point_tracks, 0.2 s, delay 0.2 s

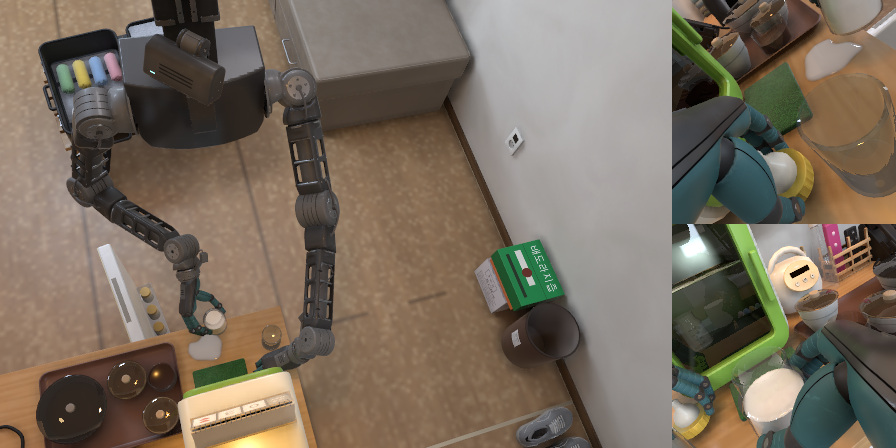R -341 271 1583, 63 63 45, -47 77 -42, 51, tips 16 13 124, 21 79 125, 4 80 125, -12 75 121. L -176 402 1619, -12 42 90, 92 -29 26, 46, tips 15 -25 124, 21 -86 126, 4 -87 125, -12 -80 122. Base. Camera 2274, 13 -41 -90
0: (181.0, 295.1, 1.529)
1: (220.3, 309.2, 1.598)
2: (205.8, 330.7, 1.568)
3: (0.016, 0.013, 0.124)
4: (0.021, 0.079, 0.125)
5: (0.004, 0.080, 0.125)
6: (-0.012, 0.075, 0.121)
10: (274.6, 354.9, 1.511)
11: (284.5, 359.7, 1.627)
12: (262.4, 367.9, 1.610)
13: (0.015, -0.025, 0.124)
14: (0.021, -0.086, 0.126)
15: (0.004, -0.087, 0.125)
16: (-0.012, -0.080, 0.122)
base: (0.000, 0.000, 0.000)

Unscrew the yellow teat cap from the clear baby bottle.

0: (180.9, 295.0, 1.528)
1: (218.8, 311.3, 1.595)
2: (207.3, 328.4, 1.571)
3: (0.019, 0.053, 0.112)
4: (0.020, 0.056, 0.120)
5: (0.004, 0.066, 0.121)
6: (-0.011, 0.070, 0.121)
10: (274.4, 355.6, 1.516)
11: (281.8, 361.3, 1.631)
12: (264.9, 367.6, 1.618)
13: (0.019, -0.059, 0.111)
14: (0.020, -0.063, 0.123)
15: (0.006, -0.072, 0.122)
16: (-0.013, -0.078, 0.122)
